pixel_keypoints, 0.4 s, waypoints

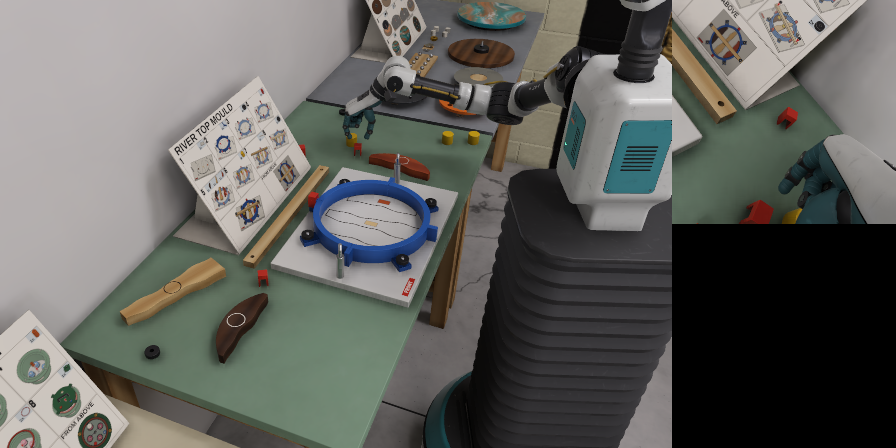R 66 -264 1807, 1 79 61, -100 -2 5, 21, tips 15 22 124, 15 71 125, 6 44 74, -10 40 66, -22 39 60. Base. Camera 970, -1 -79 -61

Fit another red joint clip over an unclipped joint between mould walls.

R522325510529379510512379510t500500500i500500500m500500500r500500499l500500500 B500500500
